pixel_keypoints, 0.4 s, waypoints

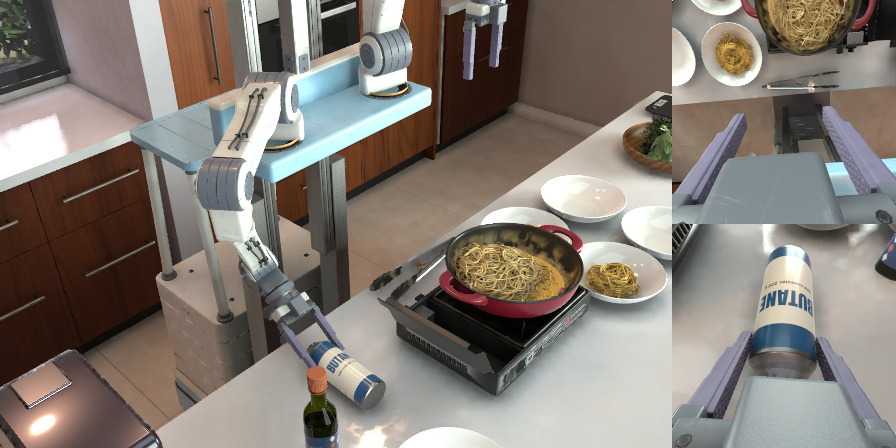R -21 276 1462, 59 79 -16, -71 42 -56, 65. L 302 -326 1457, 4 83 55, -71 41 -57, 80. Camera 1081, -4 -83 -55

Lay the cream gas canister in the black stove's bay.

R456555509511581487489618496 L647179500
